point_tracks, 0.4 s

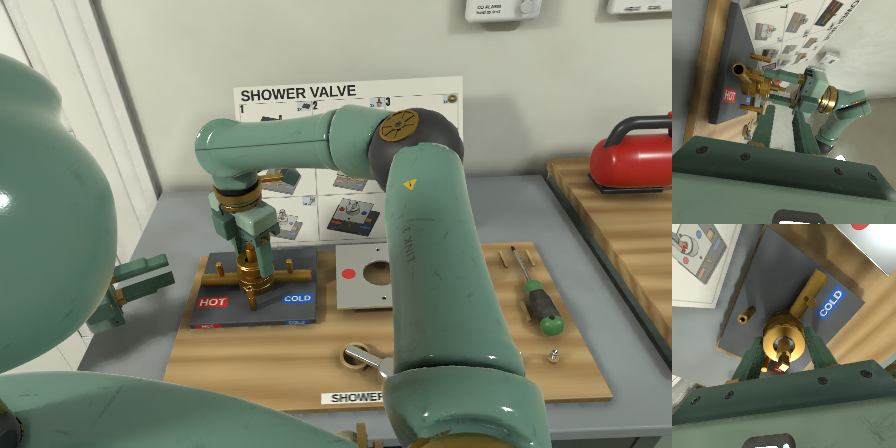R -135 59 776, 5 78 62, 71 41 -57, 54. L -261 71 712, 90 -31 32, -5 -78 -62, 26. Base. Camera 599, -5 -78 -62
0: (239.9, 199.7, 0.701)
1: (239.4, 249.0, 0.798)
2: (267.3, 269.5, 0.755)
10: (76.2, 298.7, 0.674)
11: (157.2, 258.6, 0.698)
12: (165.7, 280.7, 0.726)
base: (0.000, 0.000, 0.000)

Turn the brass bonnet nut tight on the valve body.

0: (240.2, 200.3, 0.700)
1: (237.8, 249.1, 0.797)
2: (270.5, 270.3, 0.753)
10: (76.1, 298.8, 0.673)
11: (157.3, 258.7, 0.697)
12: (165.7, 280.8, 0.726)
